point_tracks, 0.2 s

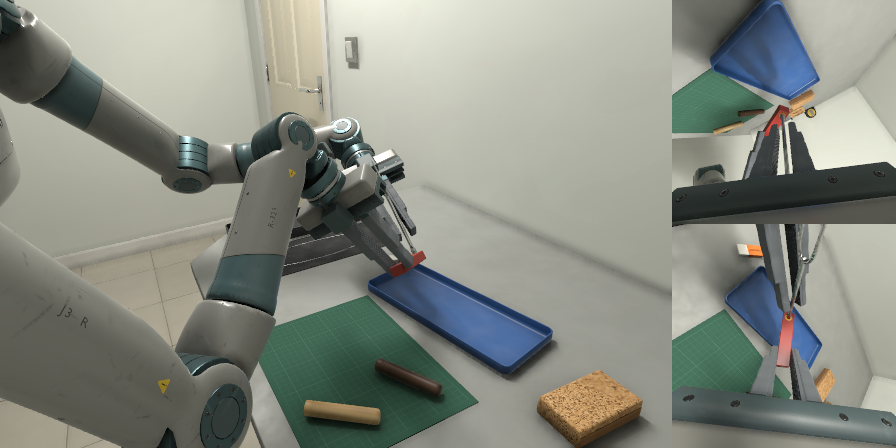R 98 60 694, 65 64 41, 74 -41 -52, 21. L 118 11 766, 38 73 -57, 90 -42 6, 16. Camera 476, -6 -91 -41
0: (348.7, 211.4, 0.644)
1: (386.2, 265.5, 0.704)
2: (407.2, 256.1, 0.683)
10: (373.0, 182.8, 0.834)
11: (411.6, 224.8, 0.767)
12: (393.1, 233.6, 0.765)

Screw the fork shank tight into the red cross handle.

0: (348.5, 211.2, 0.644)
1: (391.3, 263.0, 0.698)
2: (401.6, 258.4, 0.688)
10: (358.1, 189.5, 0.825)
11: (408.1, 226.2, 0.773)
12: (393.3, 233.3, 0.754)
